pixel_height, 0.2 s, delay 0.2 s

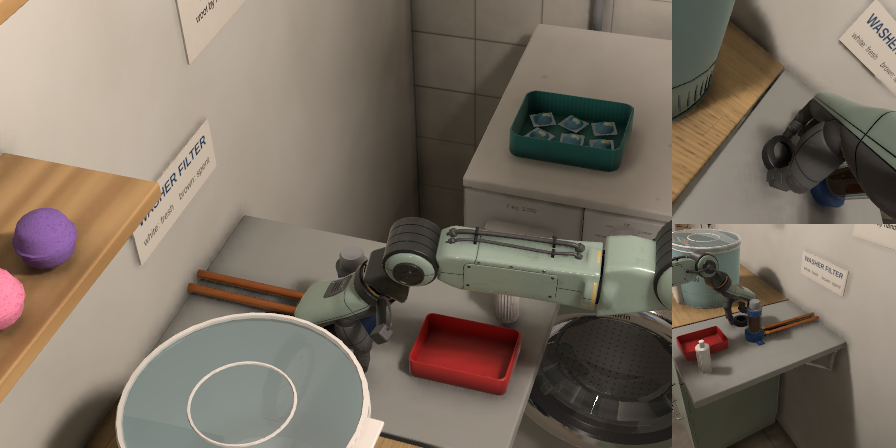R -100 1178 1079, 0 100 0, -93 0 37, 34, tips 19 20 148, 19 92 150, 8 54 76, -13 51 68. Base. Camera 1198, -5 65 76, 100 8 0

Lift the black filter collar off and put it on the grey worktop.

R331363020500500500505t500496500i500504500m500500500r500499500 B500500500
